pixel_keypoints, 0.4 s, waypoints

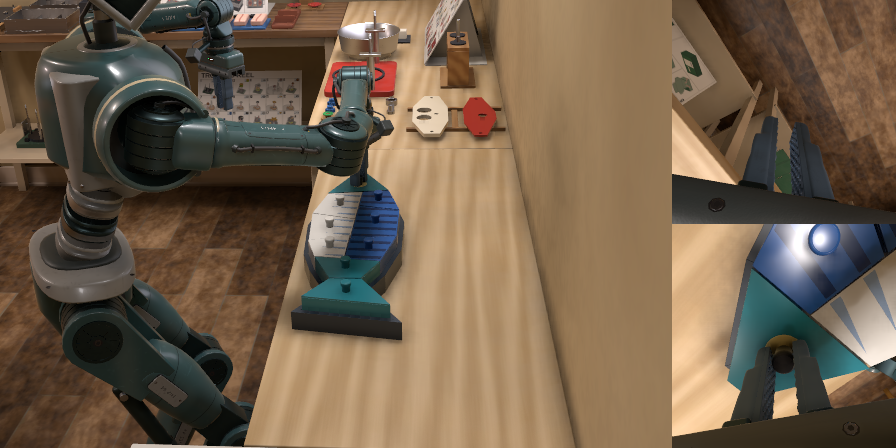R 47 -95 1887, 5 89 45, -57 39 -72, 16. L -248 -269 2026, 4 89 46, -69 -31 66, 12. Base. Camera 847, -4 -89 -45

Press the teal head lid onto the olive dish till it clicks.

R519356503524435500519440506 L383241500 B500500500
